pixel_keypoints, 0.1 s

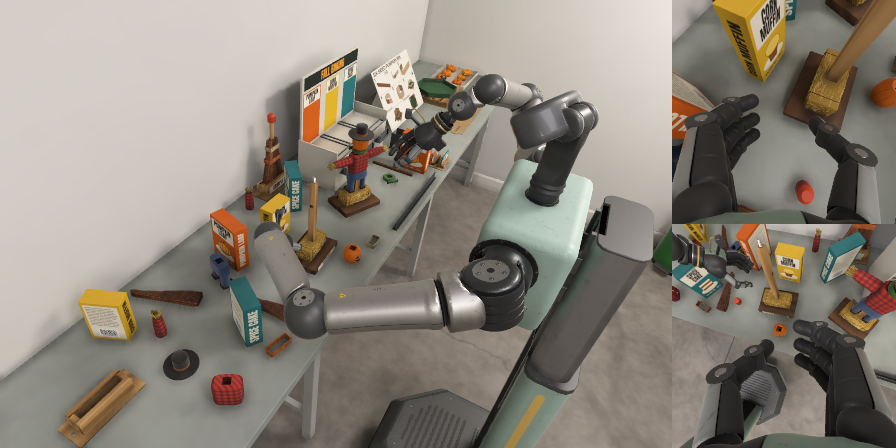R 184 -188 1371, -66 55 51, 14 -59 80, 22, tips 0 -21 145, 23 19 146, 0 19 146, -23 19 146. L -169 67 1444, -1 11 99, 99 13 -1, 57, tips 0 38 145, 23 -37 147, 0 -36 147, -23 -37 147. Base. Camera 1095, 6 -77 -63

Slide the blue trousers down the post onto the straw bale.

R592364500561409497561397502t500500500i500500500m500500500r500500500 L436531483443533488420534476t500500500i500500500m500500500r500500500 B500500500
